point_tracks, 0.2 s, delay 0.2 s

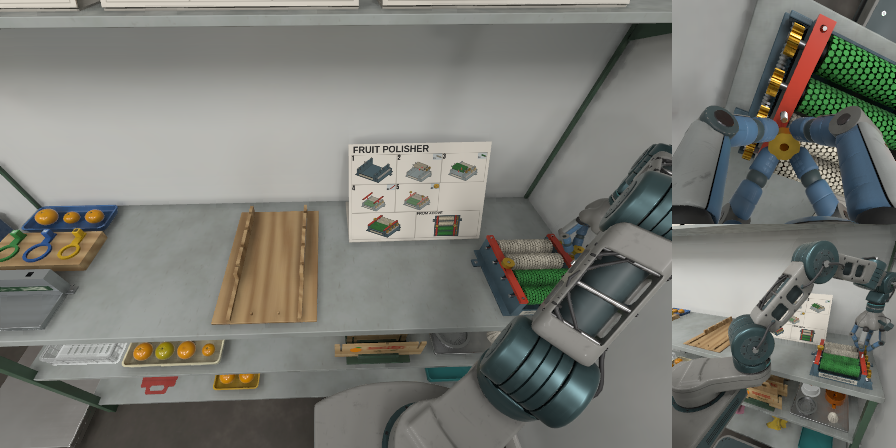R 633 67 753, 1 68 73, -94 -25 24, 22, tips 0 -21 155, 21 0 156, 0 20 156, -20 0 156. Base. Camera 719, 0 -68 -73
0: (610.2, 216.5, 0.665)
1: (587.6, 250.8, 0.748)
2: (569.2, 246.5, 0.758)
3: (0.000, -0.021, 0.155)
4: (0.021, 0.000, 0.156)
5: (0.000, 0.020, 0.156)
6: (-0.020, 0.000, 0.156)
base: (0.000, 0.000, 0.000)

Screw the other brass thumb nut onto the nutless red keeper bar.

0: (611.7, 222.8, 0.666)
1: (585.7, 255.6, 0.751)
2: (573.7, 252.7, 0.757)
3: (0.000, -0.001, 0.144)
4: (-0.013, -0.001, 0.133)
5: (0.001, -0.013, 0.132)
6: (0.012, -0.001, 0.135)
